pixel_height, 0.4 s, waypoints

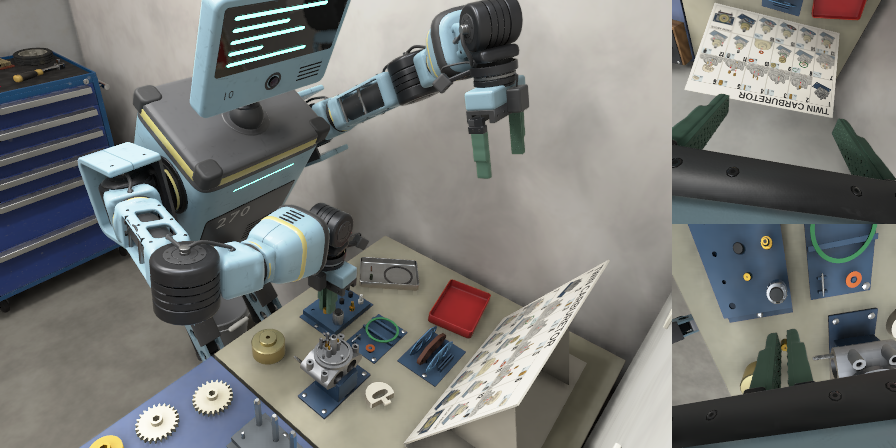R 5 737 757, 1 100 0, 78 -1 -62, 8. L 283 360 719, 24 95 -22, 67 0 74, 110. Base. Camera 833, 2 57 82, 100 -3 0

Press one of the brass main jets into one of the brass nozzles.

R335314147500505500492 L501157473 B500500500
